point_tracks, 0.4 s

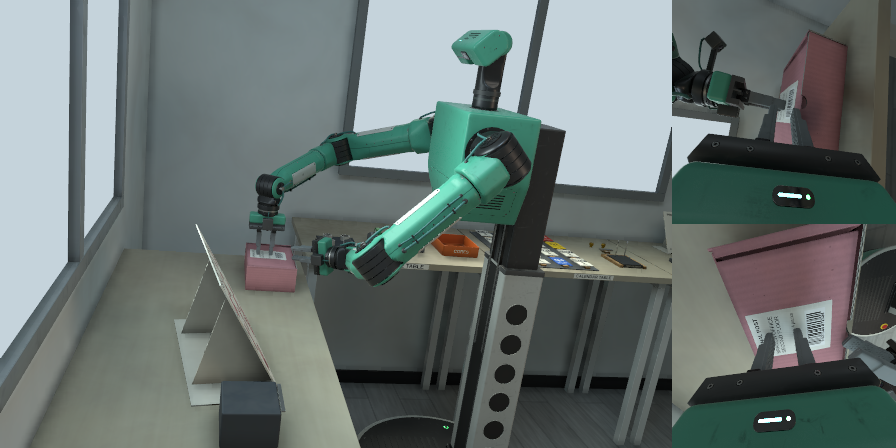R -227 85 2072, -11 97 22, 98 7 17, 29. L -127 92 2059, -89 -8 44, 5 96 28, 21. Base. Camera 737, 12 -96 -26
0: (266.9, 213.0, 2.046)
1: (256.0, 249.2, 2.068)
2: (271.3, 250.2, 2.076)
10: (328.7, 255.9, 2.006)
11: (295.4, 258.2, 2.065)
12: (294.5, 246.0, 2.054)
base: (0.000, 0.000, 0.000)

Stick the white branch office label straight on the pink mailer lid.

0: (273.1, 210.1, 2.047)
1: (262.2, 246.5, 2.068)
2: (277.4, 247.5, 2.076)
10: (351.8, 250.5, 1.974)
11: (317.4, 255.3, 2.035)
12: (316.3, 237.7, 2.019)
